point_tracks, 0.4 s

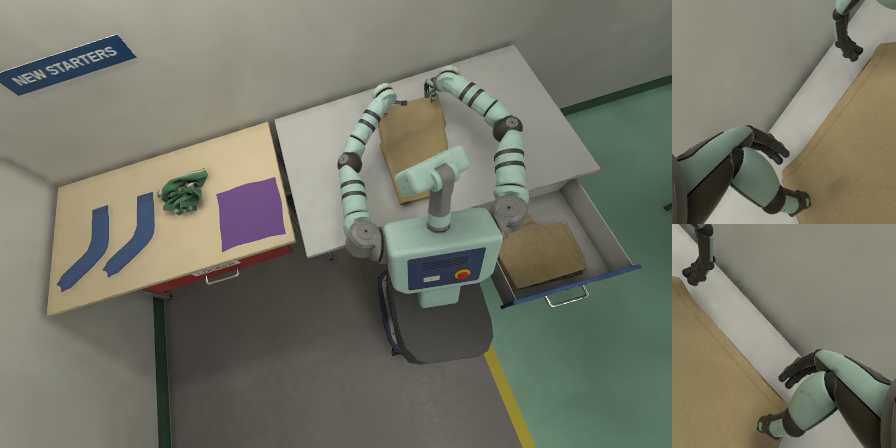R 402 -553 1399, 13 36 92, -25 -89 38, 47, tips 13 9 105, 17 69 106, 4 69 105. L 211 -501 1407, 14 37 92, 6 92 -38, 47, tips 13 -9 105, 18 -69 105, 4 -70 105. Base. Camera 1986, -14 -36 -92
0: (432.5, 72.4, 1.288)
1: (431.3, 100.2, 1.386)
2: (425.8, 88.7, 1.412)
3: (0.013, 0.009, 0.105)
4: (0.017, 0.069, 0.106)
5: (0.004, 0.069, 0.105)
10: (383.7, 86.3, 1.297)
11: (384.6, 113.5, 1.394)
12: (382.8, 101.3, 1.420)
13: (0.013, -0.009, 0.105)
14: (0.018, -0.069, 0.105)
15: (0.004, -0.070, 0.105)
base: (0.000, 0.000, 0.000)

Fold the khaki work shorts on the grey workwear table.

0: (432.6, 74.5, 1.293)
1: (431.3, 102.0, 1.391)
2: (426.0, 90.4, 1.417)
10: (384.3, 87.8, 1.302)
11: (385.3, 114.6, 1.400)
12: (383.2, 102.3, 1.426)
13: (0.012, -0.009, 0.104)
14: (0.018, -0.070, 0.105)
15: (0.004, -0.070, 0.106)
